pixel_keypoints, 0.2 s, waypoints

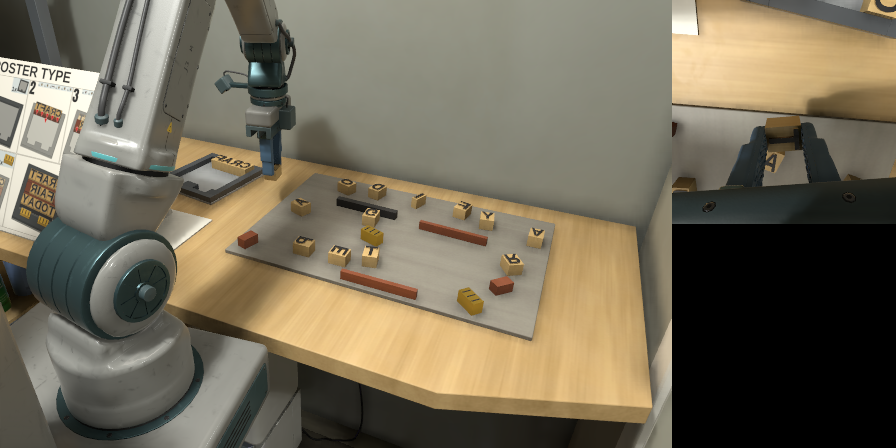R -120 -112 1000, -1 87 50, 25 -48 84, 29. Base. Camera 503, 2 -86 -51

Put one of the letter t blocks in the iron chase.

R412306542412402544422390537 B500500500
